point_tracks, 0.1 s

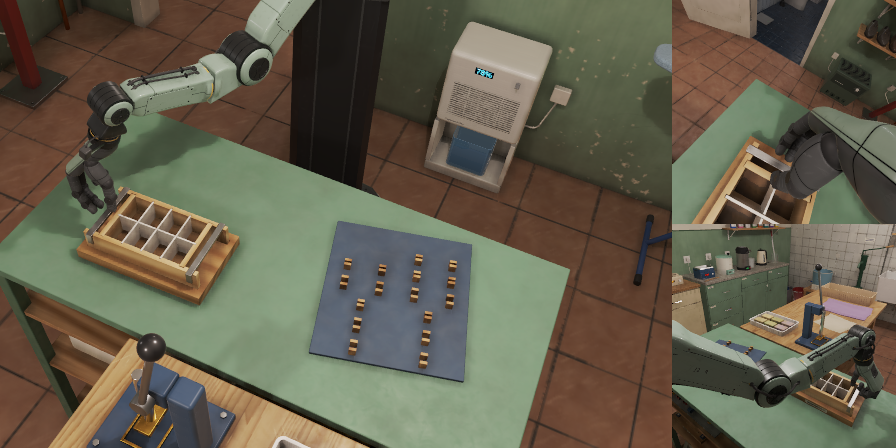R -517 -44 1569, 21 83 51, -89 -6 46, 26, tips 19 34 149, 31 79 150, 8 79 150, -13 48 79. Base. Camera 1333, 7 -63 -77
0: (80.0, 155.5, 1.508)
1: (109.2, 203.7, 1.559)
2: (94.0, 202.8, 1.580)
3: (0.019, 0.034, 0.149)
4: (0.031, 0.079, 0.150)
5: (0.008, 0.079, 0.150)
6: (-0.013, 0.048, 0.079)
base: (0.000, 0.000, 0.000)

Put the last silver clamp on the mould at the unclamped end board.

0: (90.4, 148.0, 1.484)
1: (124.0, 195.5, 1.539)
2: (101.3, 195.0, 1.564)
3: (0.019, 0.024, 0.149)
4: (0.031, 0.089, 0.150)
5: (0.008, 0.089, 0.150)
